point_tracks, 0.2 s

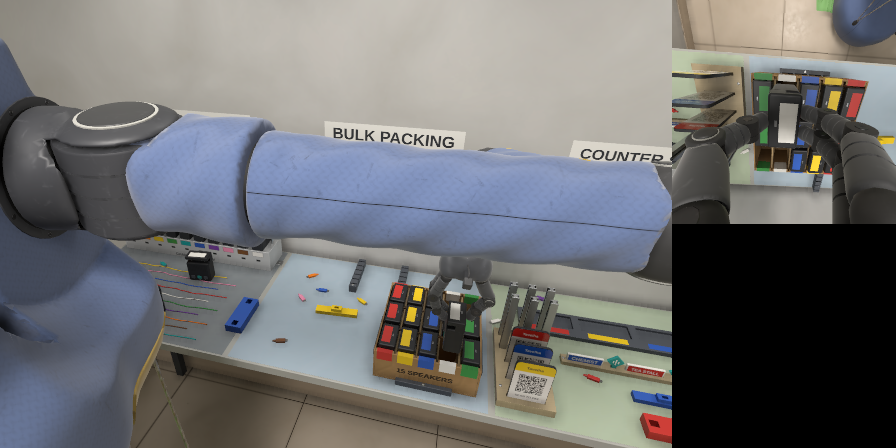R 284 204 1022, 1 85 52, -96 -13 23, 37, tips 0 -31 176, 15 29 178, -15 29 178. Base. Camera 923, -1 -86 -51
0: (463.6, 269.1, 0.959)
1: (468.9, 312.0, 1.015)
2: (443.9, 307.7, 1.028)
3: (0.000, -0.031, 0.176)
4: (0.015, 0.029, 0.178)
5: (-0.015, 0.029, 0.178)
base: (0.000, 0.000, 0.000)

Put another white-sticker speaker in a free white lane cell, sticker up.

0: (461.3, 276.6, 0.971)
1: (463.4, 318.4, 1.028)
2: (445.1, 315.2, 1.038)
3: (0.000, -0.019, 0.173)
4: (0.015, 0.019, 0.176)
5: (-0.015, 0.021, 0.175)
